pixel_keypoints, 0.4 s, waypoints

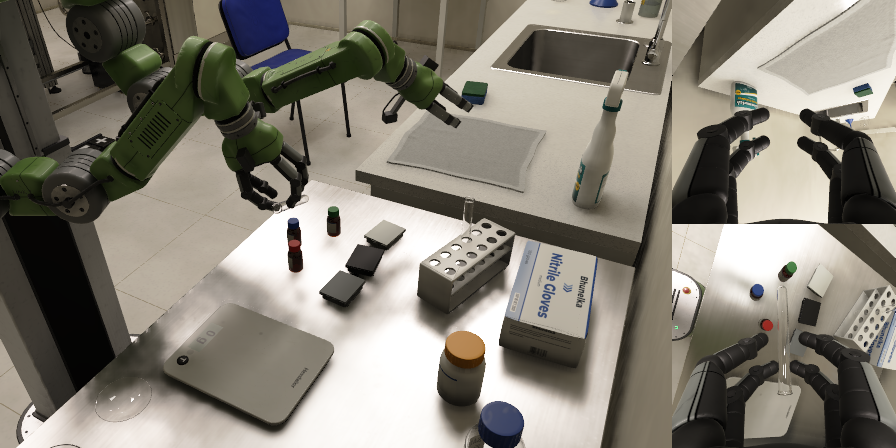R -88 -47 961, 37 66 66, 93 -21 -30, 33, tips 18 -25 147, 18 25 147, -18 13 145, -18 -13 145. L 230 -229 1129, 71 25 66, -42 -61 68, 33, tips 18 25 146, 18 -24 146, -18 -25 146, -18 25 146. Camera 695, -2 -81 -58

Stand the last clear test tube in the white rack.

R457353496480459459510430478t500500500i500500500m499485494r500515493 L577287500607313502624334498t500500500i500500500r500500500
